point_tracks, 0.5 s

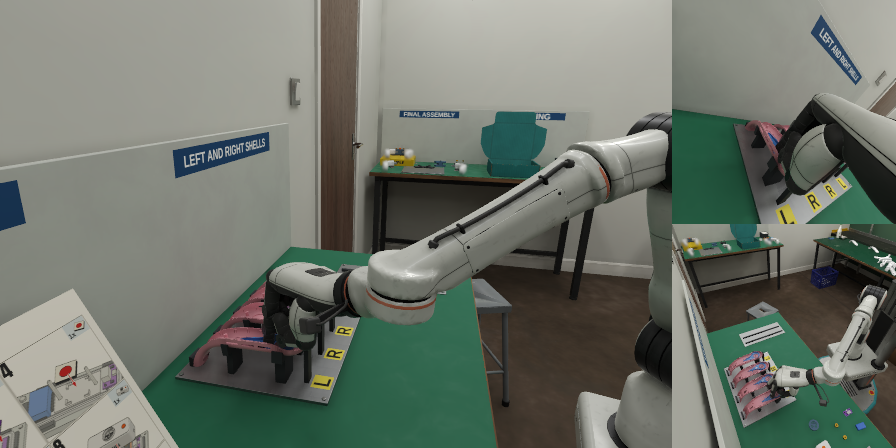R -107 192 715, -39 77 50, -55 -63 54, 0, tips 30 63 114, 24 70 177, 9 62 106, -14 57 94, -31 55 85. Base. Camera 476, 1 -96 -29
0: (295.7, 287.4, 0.655)
1: (274.4, 341.5, 0.710)
2: (268.8, 332.3, 0.721)
3: (0.030, 0.063, 0.114)
4: (0.024, 0.070, 0.177)
5: (0.009, 0.062, 0.106)
6: (-0.014, 0.057, 0.094)
7: (-0.031, 0.055, 0.085)
base: (0.000, 0.000, 0.000)

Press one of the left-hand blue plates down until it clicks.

0: (294.1, 287.9, 0.657)
1: (273.9, 342.3, 0.712)
2: (268.2, 333.2, 0.723)
4: (0.024, 0.069, 0.177)
base: (0.000, 0.000, -0.001)
